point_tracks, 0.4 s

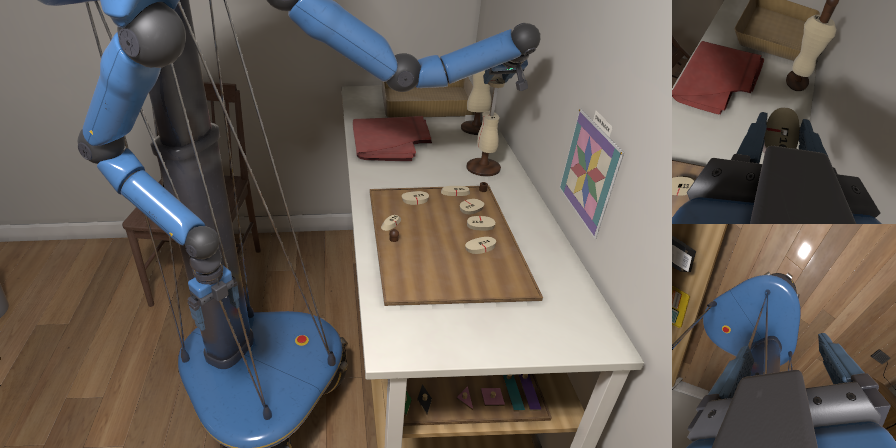R -298 223 1336, 3 81 58, -70 43 -57, 94. L 475 -435 1578, -4 17 99, 100 -8 5, 46. Base. Camera 1683, -3 -81 -58
0: (208.7, 275.8, 1.266)
1: (234.8, 300.1, 1.369)
2: (197.3, 324.1, 1.304)
10: (509.5, 57.2, 1.460)
11: (505.9, 75.7, 1.580)
12: (484.0, 77.1, 1.576)
base: (0.000, 0.000, 0.000)

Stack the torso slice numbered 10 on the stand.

0: (208.8, 275.8, 1.267)
1: (234.9, 300.1, 1.369)
2: (197.4, 324.0, 1.304)
10: (506.6, 73.8, 1.487)
11: (503.0, 90.8, 1.607)
12: (482.2, 92.1, 1.603)
